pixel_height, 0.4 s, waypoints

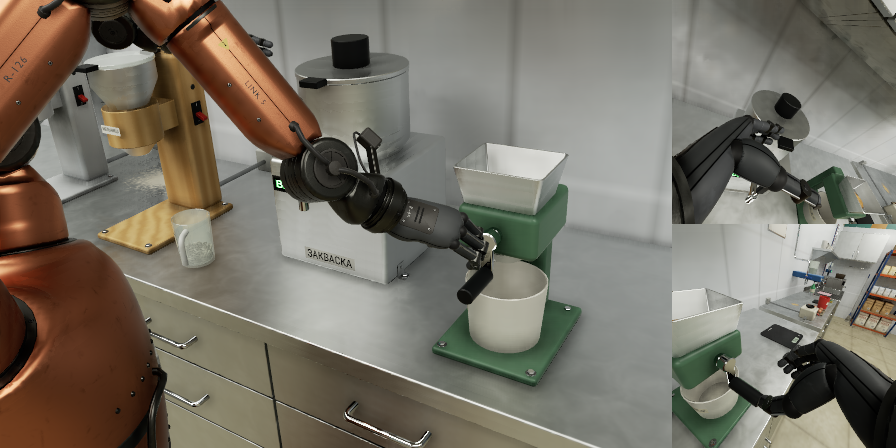R 116 400 743, 31 78 55, 88 -2 -47, 44, tips 13 11 104, 18 67 105, 3 68 106, -10 68 102. L -153 202 1105, 87 22 -44, -38 -26 -89, 81, tips 13 10 103, 18 -89 104, 3 -89 105, -11 -90 102. Camera 658, -3 44 90, 100 8 0

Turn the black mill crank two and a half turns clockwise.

R449296184506515499501t500500500i500501500m500500500r500500500 L251044456
